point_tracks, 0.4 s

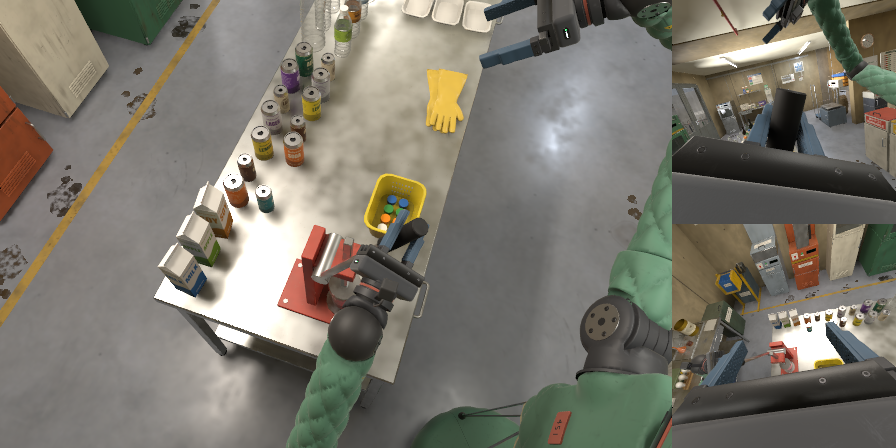R 241 -293 761, -83 13 54, 22 -81 54, 110. L 130 -1 837, 48 -86 20, 82 51 25, 32. Camera 1410, 2 -46 -89
0: (574.8, 5.3, 0.696)
1: (487.9, 60.8, 0.726)
2: (492.1, 9.8, 0.796)
10: (379.2, 284.3, 0.813)
11: (423.3, 230.2, 0.843)
12: (399.3, 214.4, 0.830)

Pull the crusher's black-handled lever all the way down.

0: (579.1, 5.4, 0.694)
1: (491.8, 61.0, 0.724)
2: (495.6, 9.8, 0.794)
10: (421.3, 309.3, 0.846)
11: (462.3, 260.7, 0.888)
12: (448.1, 245.8, 0.868)
